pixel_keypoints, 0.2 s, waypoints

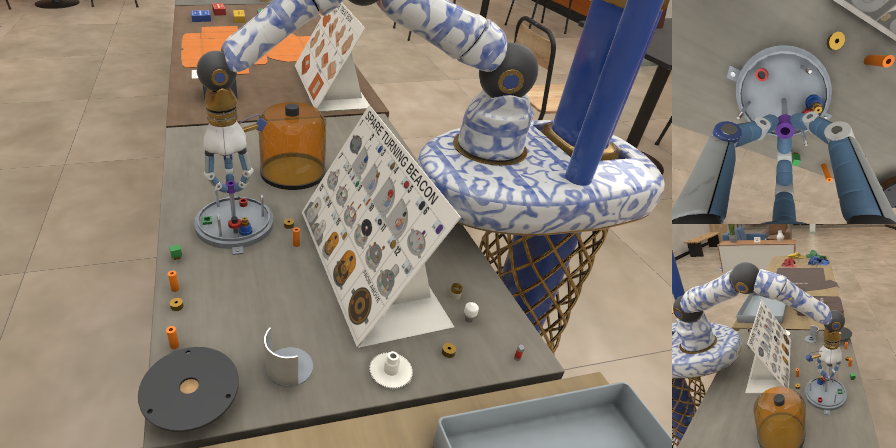R -232 -89 1119, -2 80 60, 18 59 -79, 16, tips 0 -16 146, 15 8 147, -13 8 147. Base. Camera 722, 4 -80 -60

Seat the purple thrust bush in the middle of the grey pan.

R388366501394436496394444506t500508496i488493494m511494494 B500500500
